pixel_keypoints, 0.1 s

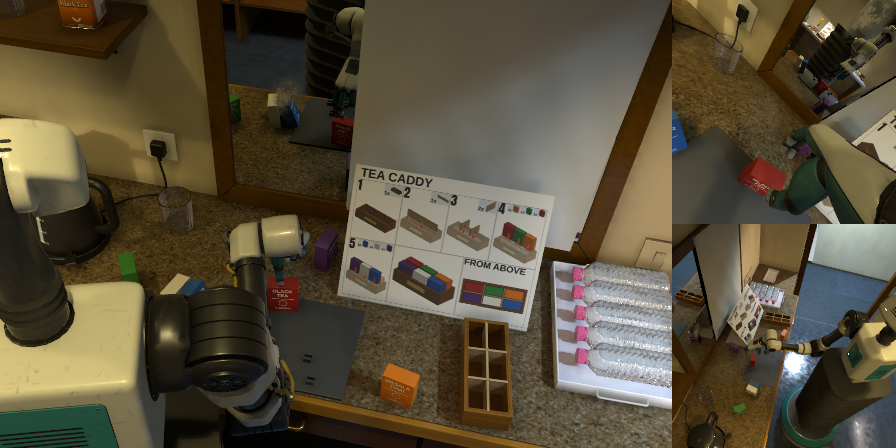R -113 93 1515, -3 73 68, 3 -68 74, 52, tips 15 13 125, 24 80 126, 6 80 125, -10 40 66, -21 39 60. Base. Camera 1230, 3 -73 -68

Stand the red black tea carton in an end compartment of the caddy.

R445510507445588508448554505t500500500i500500500m500500500r500500499l500500500 B500500500
